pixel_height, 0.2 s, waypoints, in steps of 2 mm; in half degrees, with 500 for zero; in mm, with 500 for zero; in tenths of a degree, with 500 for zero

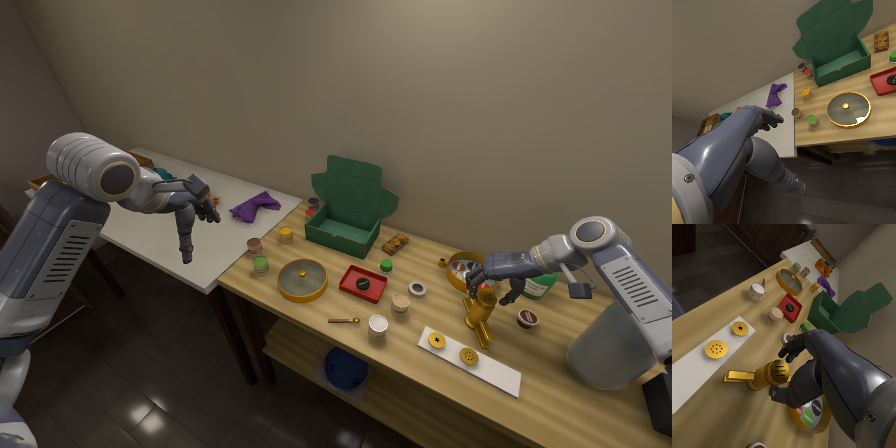R 353 544 408, 0 100 1, -91 -1 41, 47, tips 15 17 124, 24 79 126, 6 78 125, -10 42 57, -22 41 52. L -264 371 422, 0 100 0, -9 0 -100, 96, tips 15 12 123, 21 -106 124, 4 -106 125, -13 -107 122, -28 -104 102. Base. Camera 1387, 0 63 78, 100 0 0

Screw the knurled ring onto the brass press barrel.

R488287433500500500514t500492500i500506500m500507500r500498505l500500503 L201235508500500500500 B500500500
